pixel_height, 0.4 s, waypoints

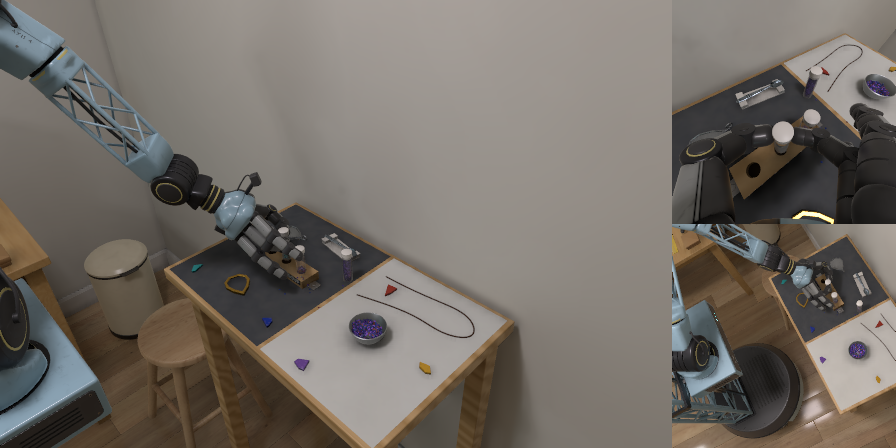R -147 679 967, 78 62 5, 7 -1 -100, 16, tips 0 -23 158, 30 95 176, 0 17 159, -30 94 176. Base. Camera 766, -3 55 83, 100 5 0

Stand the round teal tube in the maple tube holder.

R286243070499500499485t500508496i500500500m500489494r500500500 B500500500
